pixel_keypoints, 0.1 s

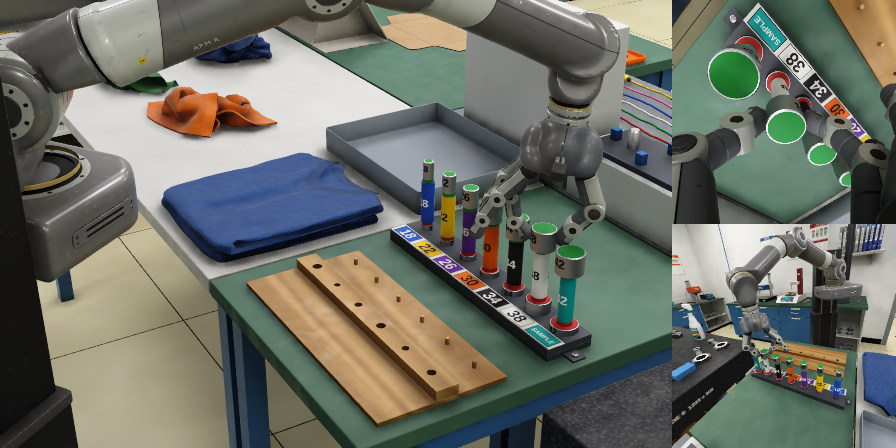R 305 9 1528, -7 87 49, -95 -20 22, 30, tips 0 -27 174, 30 95 176, 0 27 177, -30 95 176. Base. Camera 879, -2 -89 -46

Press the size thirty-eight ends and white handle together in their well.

R720406502718520504694512501t500537482i500501499m500443464r500500500
